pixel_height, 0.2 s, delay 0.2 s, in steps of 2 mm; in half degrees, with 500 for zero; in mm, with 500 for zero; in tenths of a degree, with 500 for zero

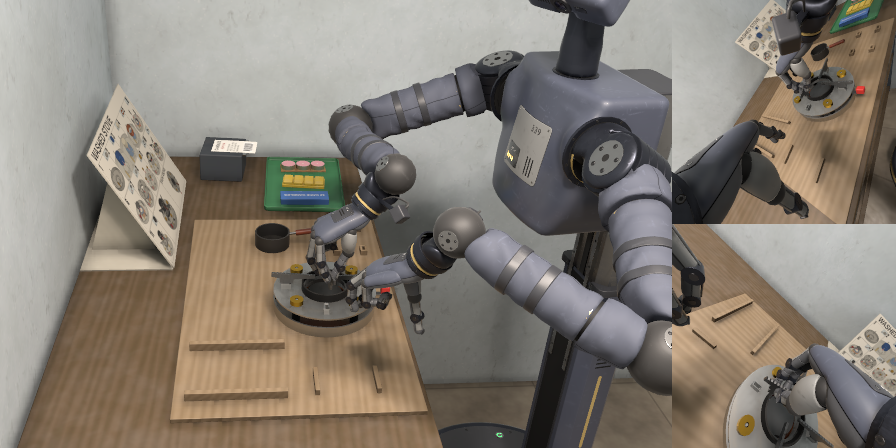R 29 750 1168, -4 100 -1, -97 -4 -22, 0, tips 15 39 124, 24 53 125, 6 54 125, -10 42 56, -22 41 51. L 122 709 990, 0 100 0, 85 0 -52, 96, tips 15 9 124, 23 -102 126, 6 -104 125, -10 -40 66, -22 -39 59. Base. Camera 1732, 3 48 87, 100 -5 0

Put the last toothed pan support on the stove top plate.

R327287482499520501500t502516494i498492496m500493496r500500501l501499501 L387313511500500500499t500500500i500498500m500500500r500500500l500499500
